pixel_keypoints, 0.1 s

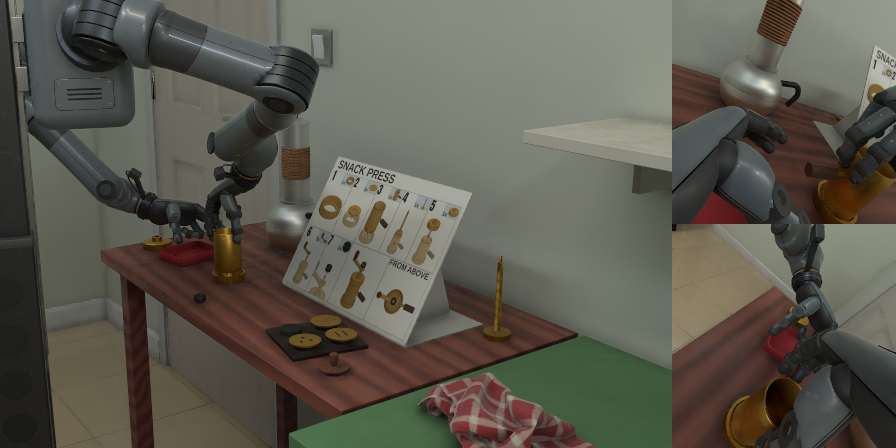R -235 19 1862, 1 97 25, -64 -19 75, 69, tips 17 4 124, 27 89 125, 6 89 124, -13 40 66. L -304 23 1967, 54 64 -55, -79 17 -59, 90, tips 17 7 124, 28 -99 125, 6 -100 125, -13 -40 66. Base. Camera 616, 0 -96 -27

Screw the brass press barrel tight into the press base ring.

R388428500406515506374507494t500500500i500500500m500500500r500500500 L340464500343520501384508499t500500500i500500500m500500500r500500499 B500500500
